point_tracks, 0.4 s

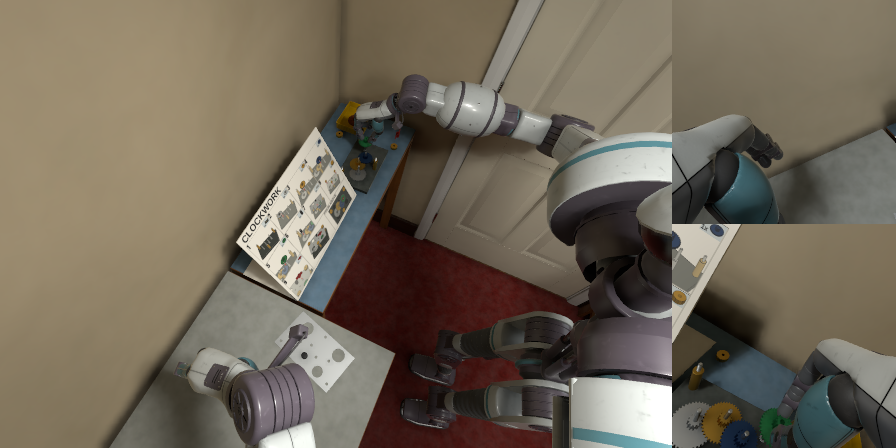R 104 -298 1291, -3 49 87, -88 -43 21, 2, tips 21 42 153, 24 73 155, 9 56 79. L -189 283 694, -2 48 88, 96 25 -12, 119, tips 21 14 152, 30 -130 154, 6 -130 154. Base. Camera 1897, 2 -48 -88
0: (369.3, 109.9, 1.186)
1: (368.2, 137.3, 1.289)
2: (362.5, 134.9, 1.293)
3: (0.021, 0.042, 0.153)
4: (0.024, 0.073, 0.155)
5: (0.009, 0.056, 0.079)
10: (215.2, 367.3, 0.588)
11: (267.6, 388.2, 0.685)
12: (197.7, 365.4, 0.702)
13: (0.021, 0.014, 0.152)
14: (0.030, -0.130, 0.154)
15: (0.006, -0.130, 0.154)
base: (0.000, 0.000, 0.000)

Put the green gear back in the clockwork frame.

0: (368.8, 115.4, 1.206)
1: (367.6, 141.9, 1.309)
2: (362.4, 139.7, 1.313)
3: (0.022, 0.052, 0.150)
4: (0.026, 0.064, 0.152)
5: (0.008, 0.055, 0.080)
13: (0.021, 0.013, 0.152)
